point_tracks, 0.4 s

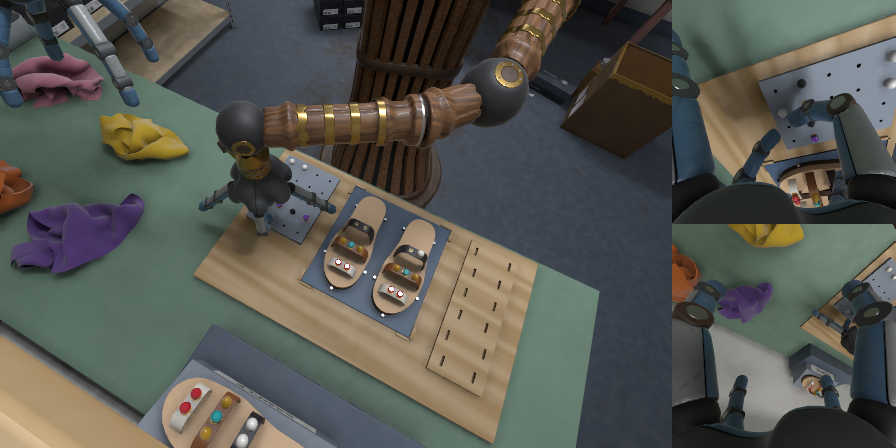R -402 -248 520, -8 65 75, 81 49 -33, 195, tips 0 -110 179, 109 0 179, 0 109 179, -109 0 179. L -157 -30 751, -5 41 91, 0 -91 41, 22, tips 0 21 163, 146 0 158, 0 -21 163, -146 0 158. Camera 743, 6 -42 -91
0: (43.4, -19.5, 0.430)
1: (53.5, 50.4, 0.555)
2: (127.5, 94.1, 0.485)
3: (0.000, -0.110, 0.179)
4: (0.109, 0.000, 0.179)
5: (0.000, 0.109, 0.179)
6: (-0.109, 0.000, 0.179)
10: (259.8, 183.3, 0.642)
11: (268.9, 202.3, 0.760)
12: (267.4, 218.2, 0.743)
13: (0.000, 0.021, 0.163)
14: (0.146, 0.000, 0.158)
15: (0.000, -0.021, 0.163)
16: (-0.146, 0.000, 0.158)

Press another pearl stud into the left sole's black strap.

0: (43.1, -19.6, 0.430)
1: (53.4, 50.3, 0.556)
2: (127.3, 93.9, 0.485)
10: (260.5, 185.6, 0.650)
11: (269.2, 204.2, 0.768)
12: (267.7, 220.0, 0.750)
